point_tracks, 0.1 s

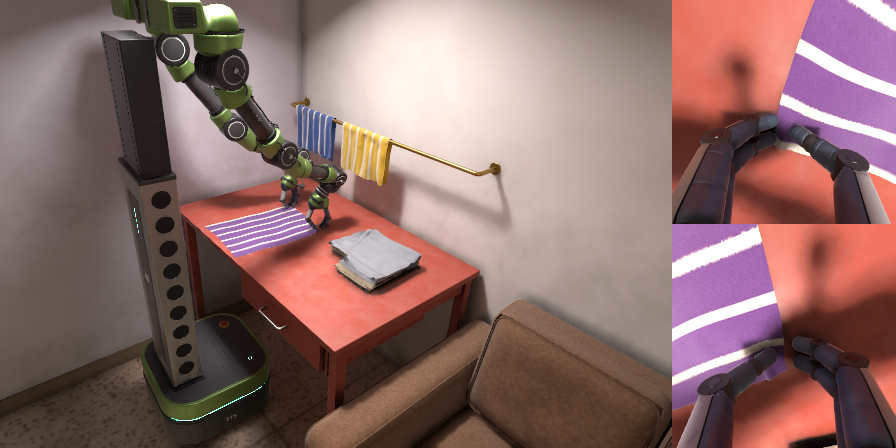R -77 7 1989, -4 88 48, 93 -14 33, 16, tips 0 -16 144, 12 18 146, -12 17 146. L -218 -89 2158, -4 88 47, -61 36 -71, 12, tips 0 14 144, 12 -15 145, -12 -15 145. Base. Camera 1747, 4 -88 -47
0: (317.6, 199.6, 1.931)
1: (313.0, 225.3, 1.983)
2: (321.0, 224.1, 1.995)
3: (0.000, -0.016, 0.144)
4: (0.012, 0.018, 0.146)
5: (-0.012, 0.017, 0.146)
10: (288.2, 180.3, 2.101)
11: (286.1, 205.2, 2.146)
12: (290.7, 202.9, 2.169)
13: (0.000, 0.014, 0.144)
14: (0.012, -0.015, 0.145)
15: (-0.012, -0.015, 0.145)
base: (0.000, 0.000, 0.000)

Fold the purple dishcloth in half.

0: (317.5, 200.1, 1.932)
1: (313.4, 225.8, 1.984)
2: (320.4, 224.7, 1.995)
3: (0.000, -0.013, 0.143)
4: (0.012, 0.013, 0.145)
5: (-0.012, 0.013, 0.145)
10: (288.2, 180.6, 2.101)
11: (286.5, 205.2, 2.149)
12: (290.5, 203.3, 2.168)
13: (0.000, 0.010, 0.142)
14: (0.012, -0.011, 0.144)
15: (-0.012, -0.011, 0.144)
